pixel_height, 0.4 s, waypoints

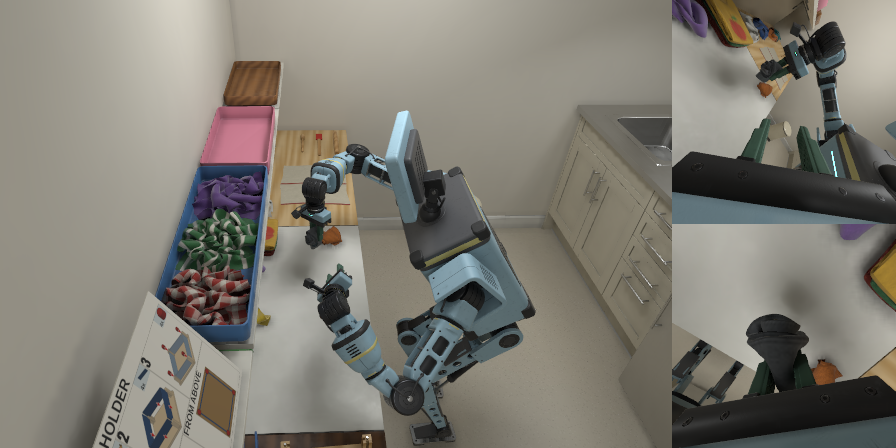R -52 1184 1422, 4 100 -6, -76 7 64, 22. L 16 1089 1127, 2 26 96, 63 -76 19, 38. Base. Camera 1348, 1 62 78, 100 -2 0

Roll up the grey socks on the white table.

R315234150498511499499 L334272259500500500500 B500500500
